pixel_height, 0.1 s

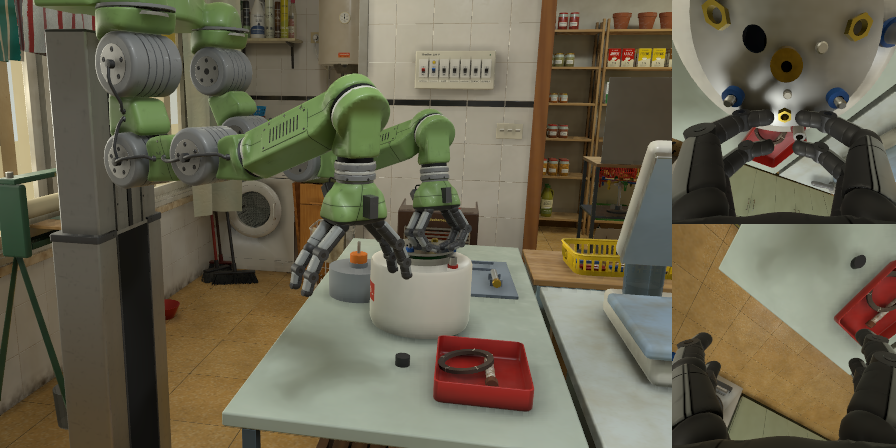R 28 275 870, 0 100 1, 87 0 50, 126, tips 19 -85 140, 18 85 140, -18 85 140, -18 -85 140. L 218 325 1222, 8 98 -18, 92 0 39, 20, tips 19 18 131, 18 -18 130, -18 -18 131, -18 18 130. Base. Camera 503, 0 21 98, 100 -1 0

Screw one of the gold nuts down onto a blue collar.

R352279228t500500500i500500500m500500500r500500501 L438252177500500500494t500495500i500505500m500505500r500496500 B500500500
